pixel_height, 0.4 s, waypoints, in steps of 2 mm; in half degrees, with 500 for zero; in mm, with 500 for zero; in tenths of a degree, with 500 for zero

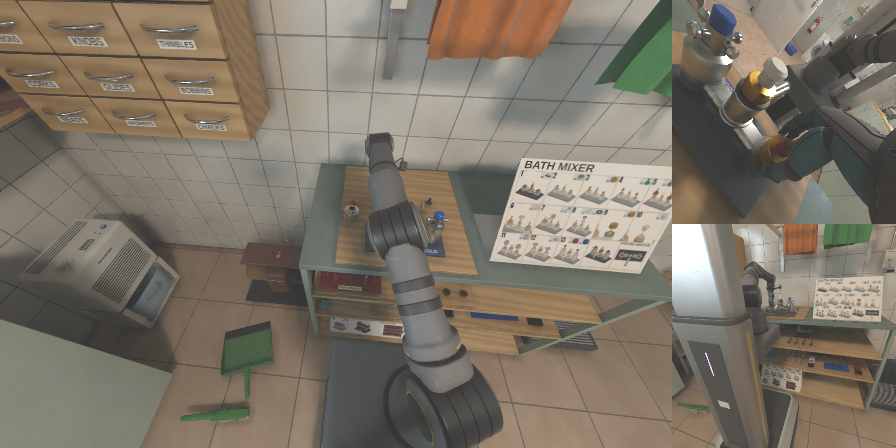R 139 554 460, 0 100 0, 12 0 -99, 44, tips 13 11 105, 18 68 105, 3 68 105. Base. Camera 1405, 0 77 63, 100 0 0

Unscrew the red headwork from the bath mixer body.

R382221425500498500478t501515498i500491499m500494499 B500500500
